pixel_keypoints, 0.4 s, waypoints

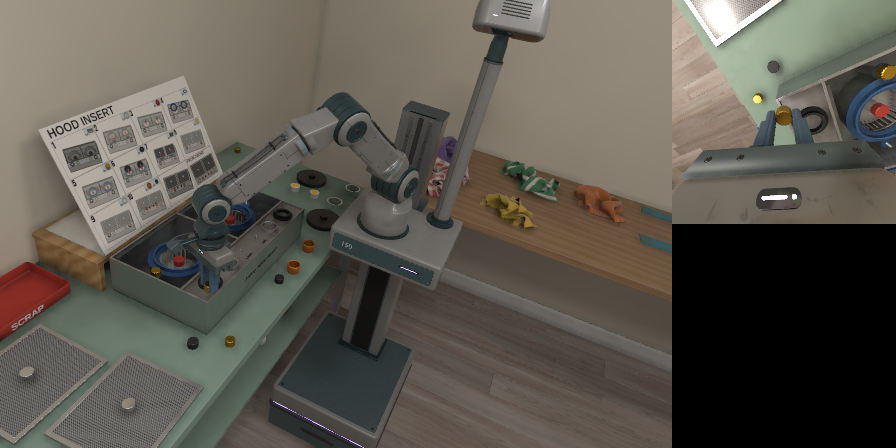R -301 142 1207, -16 82 55, -71 -48 51, 24. Base. Camera 1834, 16 -82 -56

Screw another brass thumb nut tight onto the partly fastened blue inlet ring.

R371493557374552564366551545 B500500500
